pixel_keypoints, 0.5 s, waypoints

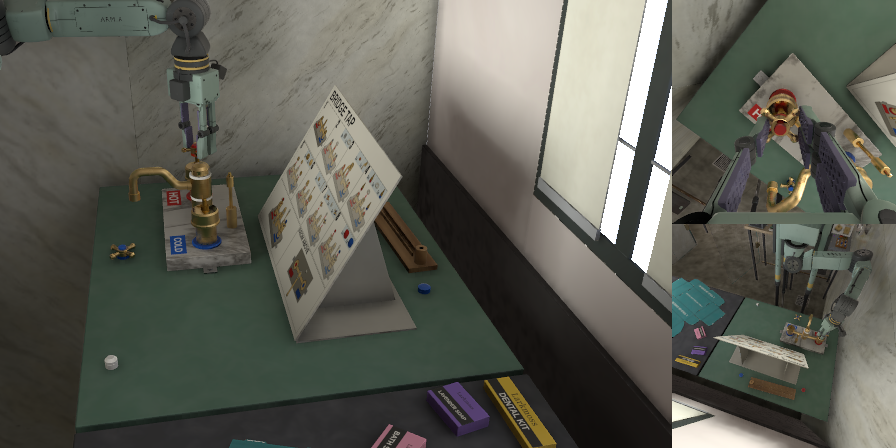R -266 -153 1491, -2 88 47, 84 27 -47, 33. Base. Camera 1456, 2 -89 -46

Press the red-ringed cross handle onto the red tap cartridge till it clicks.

R358301504353387503371394506 B500500500
